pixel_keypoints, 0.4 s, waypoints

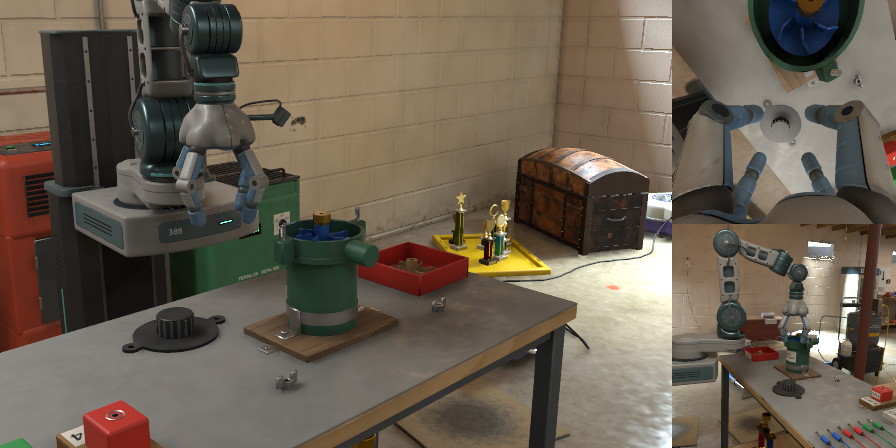R -173 -24 1149, 1 96 27, -51 23 -83, 79, tips 0 -49 157, 49 0 157, 0 49 157, -50 0 157. Base. Camera 486, 0 -96 -27

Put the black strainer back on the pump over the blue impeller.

R334465520348562526329595513t500499500i500500500m500500500r500500500
